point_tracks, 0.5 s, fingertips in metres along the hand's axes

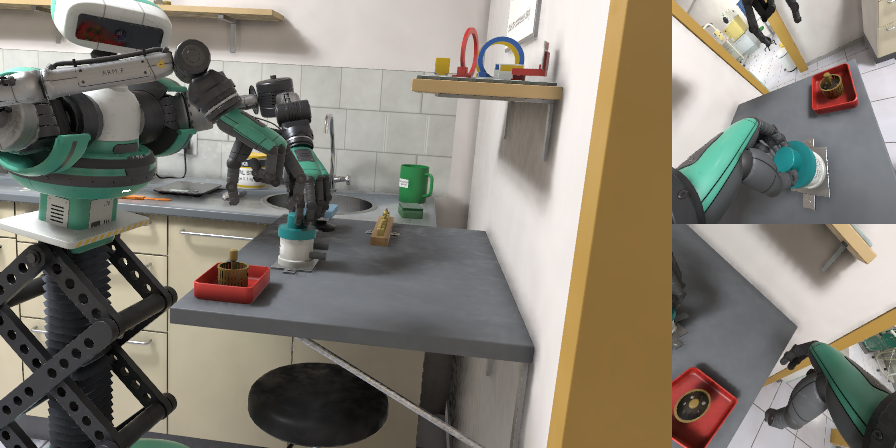R -111 -39 948, -5 97 22, 100 5 -1, 70, tips 15 4 124, 24 89 126, 6 89 125, -10 40 66, -22 39 59. L -76 -15 1233, -6 97 21, -36 -22 91, 32, tips 16 -24 124, 21 -72 125, 4 -71 125, -12 -65 122, -28 -67 109. Base. Camera 348, 6 -98 -21
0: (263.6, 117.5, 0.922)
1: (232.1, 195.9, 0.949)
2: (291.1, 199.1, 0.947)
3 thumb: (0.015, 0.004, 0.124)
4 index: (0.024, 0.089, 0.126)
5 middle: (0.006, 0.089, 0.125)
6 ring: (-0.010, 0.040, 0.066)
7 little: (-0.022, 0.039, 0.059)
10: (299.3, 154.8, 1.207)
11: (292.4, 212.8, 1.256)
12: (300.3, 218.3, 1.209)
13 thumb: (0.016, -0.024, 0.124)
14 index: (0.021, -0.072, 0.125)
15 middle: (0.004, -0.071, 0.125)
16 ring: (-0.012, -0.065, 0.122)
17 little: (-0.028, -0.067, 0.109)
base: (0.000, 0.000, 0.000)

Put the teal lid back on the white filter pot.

0: (263.5, 117.6, 0.922)
1: (232.0, 195.9, 0.949)
2: (290.9, 199.2, 0.948)
3 thumb: (0.015, 0.005, 0.124)
7 little: (-0.021, 0.039, 0.058)
10: (300.1, 155.5, 1.209)
11: (303.4, 215.0, 1.249)
12: (291.2, 217.4, 1.220)
13 thumb: (0.017, -0.050, 0.115)
14 index: (0.020, -0.055, 0.120)
15 middle: (0.004, -0.062, 0.123)
